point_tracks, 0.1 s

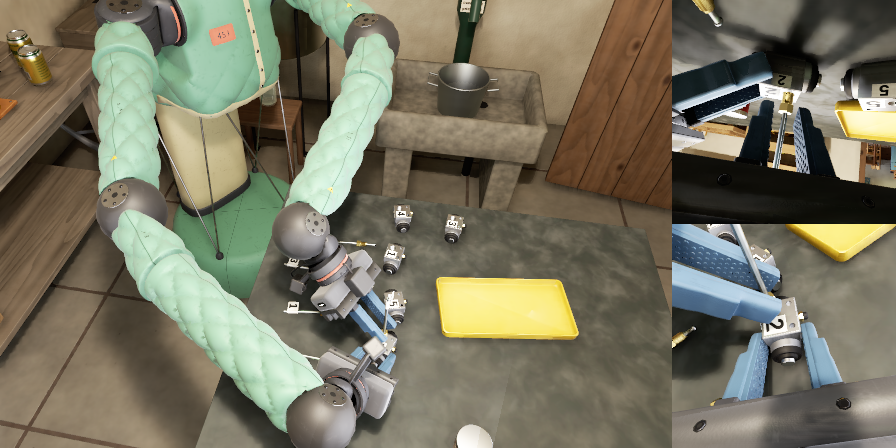R 67 213 844, 41 -16 90, 87 36 -34, 32. L 76 168 840, 62 76 20, 55 -61 57, 20. Camera 786, 0 -69 -73
0: (347.5, 387.7, 0.736)
1: (362.3, 347.9, 0.853)
2: (391.0, 362.1, 0.835)
10: (335.8, 272.6, 0.816)
11: (388.2, 318.8, 0.852)
12: (375.7, 336.7, 0.829)

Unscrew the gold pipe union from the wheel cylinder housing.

0: (348.0, 387.4, 0.737)
1: (371.0, 352.1, 0.849)
2: (382.6, 357.8, 0.842)
10: (339.5, 268.7, 0.822)
11: (389.2, 319.6, 0.851)
12: (374.4, 336.1, 0.830)
